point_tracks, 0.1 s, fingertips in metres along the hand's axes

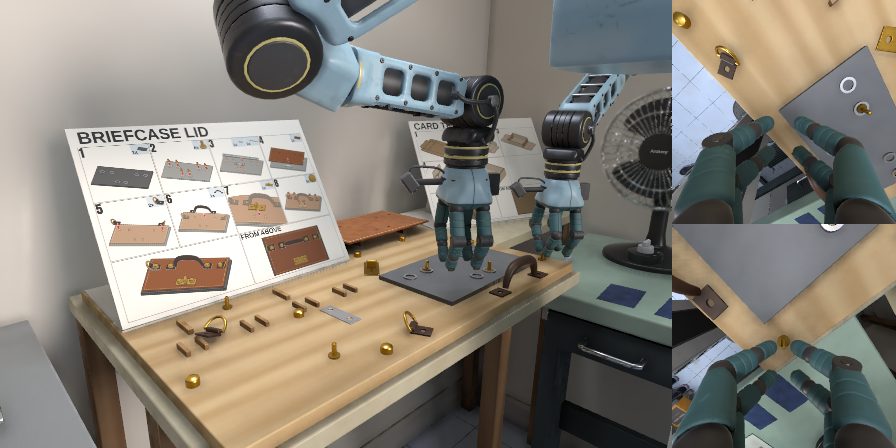R 414 44 873, 1 97 26, -3 -26 96, 13, tips 19 -15 131, 19 15 131, -19 15 131, -19 -15 131. L 182 48 675, 1 97 25, -6 -25 97, 19, tips 19 18 131, 19 -18 131, -19 -17 131, -19 18 131. Base. Camera 314, -1 -97 -26
0: (559.2, 183.9, 0.842)
1: (556.1, 248.7, 0.857)
2: (547.6, 243.3, 0.889)
3 thumb: (0.019, -0.015, 0.131)
4 index: (0.019, 0.015, 0.131)
5 middle: (-0.019, 0.015, 0.131)
6 ring: (-0.019, -0.015, 0.131)
10: (463.6, 174.5, 0.644)
11: (454.5, 251.1, 0.694)
12: (463.1, 259.8, 0.656)
13 thumb: (0.019, 0.018, 0.131)
14 index: (0.019, -0.018, 0.131)
15 middle: (-0.019, -0.017, 0.131)
16 ring: (-0.019, 0.018, 0.131)
base: (0.000, 0.000, 0.000)

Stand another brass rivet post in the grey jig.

0: (559.1, 187.8, 0.843)
1: (555.0, 251.9, 0.862)
2: (548.4, 247.6, 0.887)
3 thumb: (0.019, -0.011, 0.131)
4 index: (0.019, 0.010, 0.131)
5 middle: (-0.019, 0.011, 0.131)
6 ring: (-0.019, -0.011, 0.131)
10: (463.5, 174.5, 0.644)
11: (454.4, 251.2, 0.694)
12: (463.0, 259.8, 0.656)
14 index: (0.019, -0.019, 0.131)
15 middle: (-0.019, -0.018, 0.131)
